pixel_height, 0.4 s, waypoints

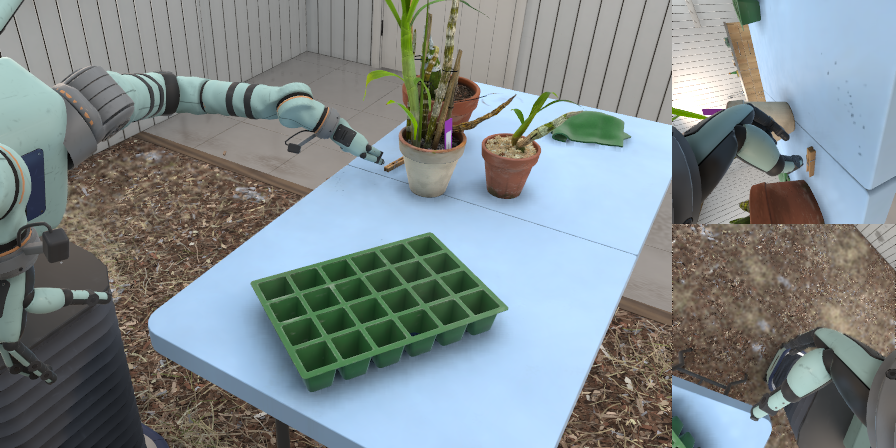R -278 483 499, 48 77 42, -58 64 -51, 81, tips 13 -11 103, 18 89 104, 3 89 105. L 80 638 1190, 57 64 51, -67 1 74, 16, tips 13 -19 104, 13 -59 105, 5 -37 62. Camera 683, 0 56 83, 100 0 0

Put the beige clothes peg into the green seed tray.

R073335200t500500500i500499500m500500500 L384164016500500500501t500499500i500501500m500500501
